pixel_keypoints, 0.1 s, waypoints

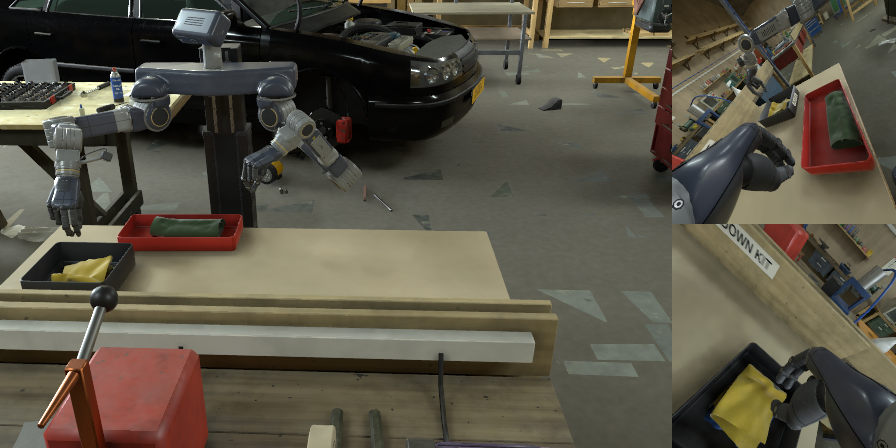R -691 12 1756, 0 88 47, 6 47 -88, 23, tips 15 28 124, 24 66 125, 6 65 126, -10 41 66, -21 40 59. L -249 -110 1974, -18 92 34, 90 2 44, 0, tips 16 -44 124, 24 -53 125, 6 -51 125, -10 -41 60, -22 -40 55. Base. Camera 1744, -1 -90 -43

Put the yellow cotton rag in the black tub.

R234441502245496503240510499t500500500i500500499m500500500r500500499l500500500 L422386500420444500413444500t500497499i499502500m500502499r500501500l501501499 B500499500
